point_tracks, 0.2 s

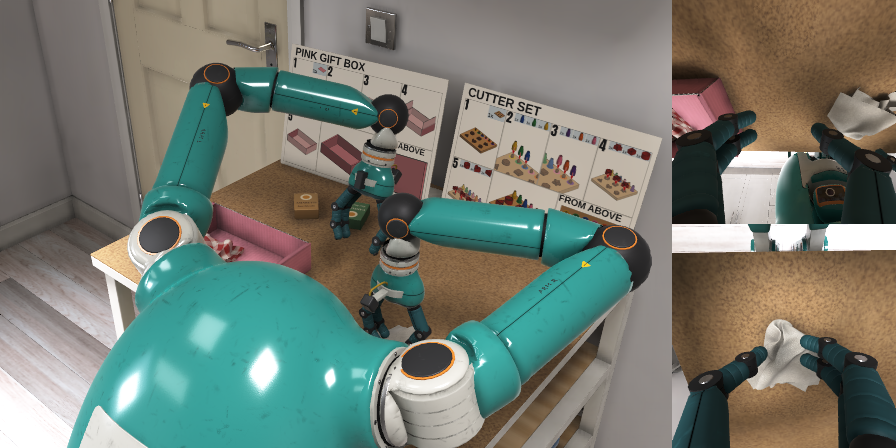R 95 189 1244, -1 85 53, -79 -33 52, 36, tips 0 -27 145, 12 26 147, -12 26 147. L 42 27 1404, -21 93 31, 73 36 -58, 60, tips 0 39 145, 12 -38 147, -12 -38 147. Base. Camera 897, 0 -85 -53
0: (397.0, 279.2, 1.181)
1: (407.3, 345.9, 1.230)
2: (379.1, 331.9, 1.259)
3: (0.000, -0.027, 0.145)
4: (0.012, 0.026, 0.147)
5: (-0.012, 0.026, 0.147)
10: (372.3, 176.0, 1.367)
11: (374.3, 245.7, 1.381)
12: (341.7, 229.6, 1.428)
13: (0.000, 0.039, 0.145)
14: (0.012, -0.038, 0.147)
15: (-0.012, -0.038, 0.147)
base: (0.000, 0.000, 0.000)

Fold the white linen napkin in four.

0: (400.5, 277.8, 1.177)
1: (411.5, 343.9, 1.227)
2: (381.5, 331.8, 1.252)
4: (0.012, 0.025, 0.147)
5: (-0.012, 0.025, 0.147)
10: (372.3, 175.9, 1.367)
11: (374.2, 245.6, 1.381)
12: (341.7, 229.5, 1.427)
14: (0.012, -0.038, 0.146)
15: (-0.012, -0.039, 0.147)
